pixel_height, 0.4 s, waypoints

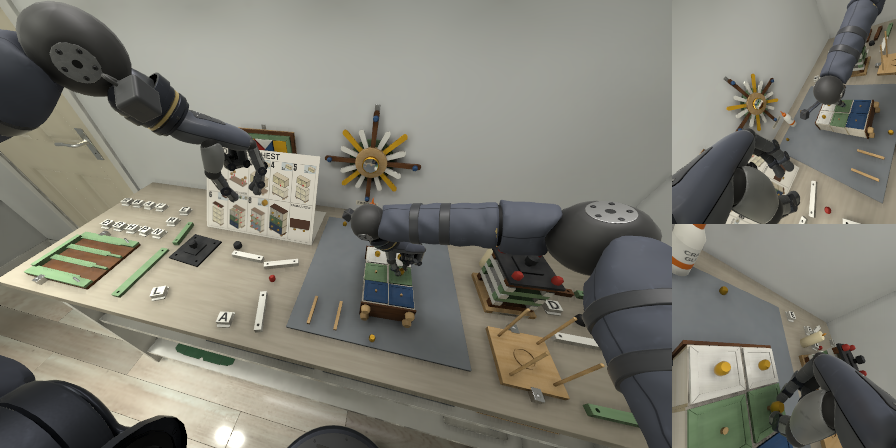R 175 484 366, 16 96 -21, 83 -2 56, 5, tips 15 32 124, 16 58 126, 7 45 62, -10 42 56, -22 41 51. L -161 216 333, 0 100 0, -74 0 -67, 23, tips 15 -27 124, 24 -66 126, 7 -66 125, -10 -40 66, -21 -40 59. Base. Head 13 42. Camera 581, 0 66 75, 100 0 0

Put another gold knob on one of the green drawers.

R400270088500500498495t501508497i501492497m500499501r500500500l500500500 L243189365500500500499t500501500r500500500l500500500 B500500500
